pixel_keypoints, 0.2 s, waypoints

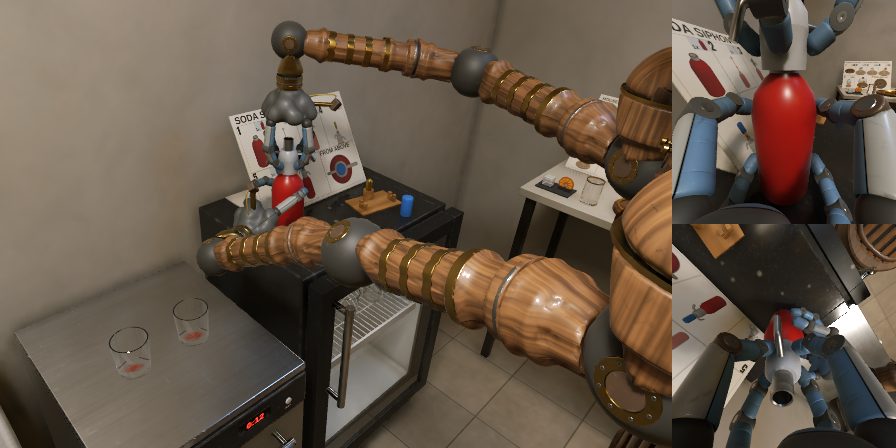R -117 -159 1231, -6 85 52, -66 36 -66, 42, tips 0 -31 178, 30 -1 178, 2 31 178, -32 1 179. L -128 -51 1290, 47 -43 77, 67 -40 -63, 110, tips 0 66 178, 66 -1 179, 2 -64 178, -64 2 178. Base. Camera 724, 6 -85 -52

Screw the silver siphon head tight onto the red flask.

R453332501461401491443404509t500525486i463503477m493464478r538496478 L423500500464456504436484497t501472493i459511487m489538488r536487489 B500500500
